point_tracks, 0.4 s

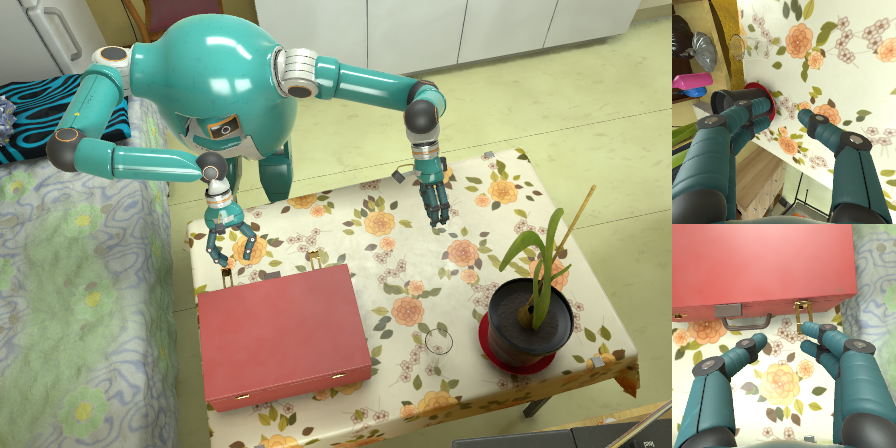R -245 79 1330, 14 87 47, -98 18 -5, 37, tips 0 -28 146, 12 26 147, -12 26 147. L 226 -19 1262, 19 89 41, -19 -37 91, 30, tips 0 24 146, 12 -23 147, -12 -23 147. Base. Camera 1290, -5 -55 -84
0: (222.2, 212.0, 1.274)
1: (245.4, 253.4, 1.332)
2: (222.2, 257.8, 1.329)
3: (0.000, -0.028, 0.146)
4: (0.012, 0.026, 0.147)
5: (-0.012, 0.026, 0.147)
10: (426.7, 165.7, 1.213)
11: (429.5, 210.7, 1.284)
12: (437.1, 218.5, 1.239)
13: (0.000, 0.024, 0.146)
14: (0.012, -0.023, 0.147)
15: (-0.012, -0.023, 0.147)
base: (0.000, 0.000, 0.000)

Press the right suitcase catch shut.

0: (220.2, 218.4, 1.278)
1: (241.2, 259.8, 1.336)
2: (222.5, 263.3, 1.334)
3: (0.000, -0.023, 0.146)
4: (0.012, 0.021, 0.147)
5: (-0.012, 0.021, 0.147)
10: (426.2, 166.0, 1.213)
11: (429.2, 210.9, 1.284)
12: (436.8, 218.7, 1.239)
14: (0.012, -0.024, 0.147)
15: (-0.012, -0.024, 0.147)
